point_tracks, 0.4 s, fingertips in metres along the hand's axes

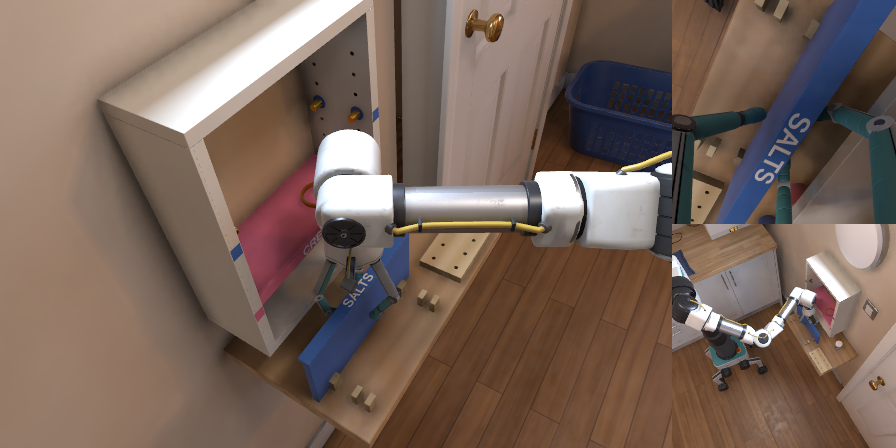R 35 132 820, 7 67 74, -82 -38 43, 44, tips 0 -28 200, 25 14 199, -25 14 200. Base. Camera 759, -10 -69 -72
0: (353.6, 258.3, 0.732)
1: (373.9, 313.6, 0.807)
2: (340.5, 295.7, 0.834)
3 thumb: (0.000, -0.028, 0.200)
4 index: (0.025, 0.014, 0.199)
5 middle: (-0.025, 0.014, 0.200)
base: (0.000, 0.000, 0.000)

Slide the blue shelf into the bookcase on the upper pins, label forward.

0: (354.0, 258.6, 0.734)
1: (369.5, 311.2, 0.812)
2: (345.4, 298.3, 0.832)
3 thumb: (0.000, -0.019, 0.200)
4 index: (0.017, 0.011, 0.199)
5 middle: (-0.016, 0.009, 0.200)
